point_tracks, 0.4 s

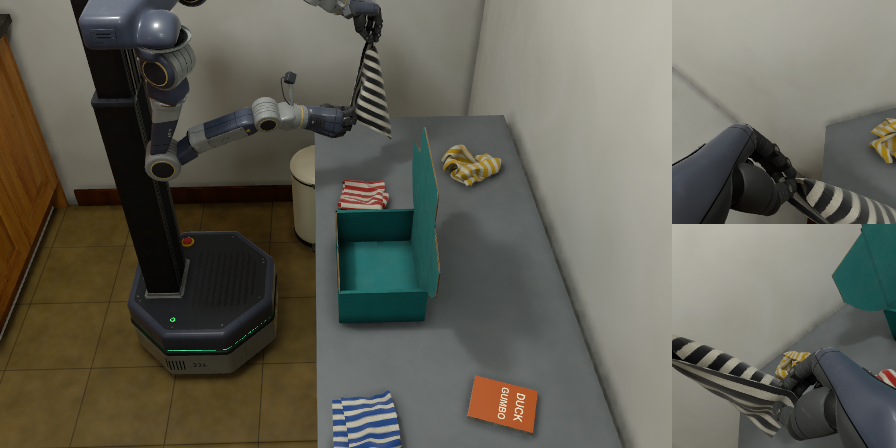R 33 -305 1827, 55 -30 78, 81 40 -42, 0, tips 16 44 122, 21 56 125, 4 55 124, -13 52 122, -28 54 109. L 92 -483 1775, 22 61 76, -82 53 -19, 0, tips 15 -41 123, 21 -55 126, 4 -54 125, -12 -48 122, -28 -51 110. Base. Camera 2044, 0 -72 -69
0: (321.9, 117.2, 1.734)
1: (344.3, 107.9, 1.831)
2: (350.4, 110.4, 1.823)
3: (0.016, 0.044, 0.122)
4: (0.021, 0.056, 0.125)
5: (0.004, 0.055, 0.124)
6: (-0.013, 0.052, 0.122)
7: (-0.028, 0.054, 0.109)
10: (361.7, -2.6, 1.684)
11: (367.4, 38.9, 1.773)
12: (373.7, 35.2, 1.777)
13: (0.015, -0.041, 0.123)
14: (0.021, -0.055, 0.126)
15: (0.004, -0.054, 0.125)
16: (-0.012, -0.048, 0.122)
17: (-0.028, -0.051, 0.110)
base: (0.000, 0.000, 0.000)

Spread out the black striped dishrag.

0: (331.3, 114.7, 1.705)
1: (345.7, 108.2, 1.814)
2: (352.6, 110.0, 1.808)
3: (0.017, 0.051, 0.119)
4: (0.021, 0.049, 0.122)
5: (0.004, 0.053, 0.123)
10: (360.8, -3.4, 1.699)
11: (366.2, 38.2, 1.788)
12: (372.5, 34.6, 1.792)
13: (0.017, -0.052, 0.119)
14: (0.021, -0.047, 0.123)
15: (0.004, -0.051, 0.124)
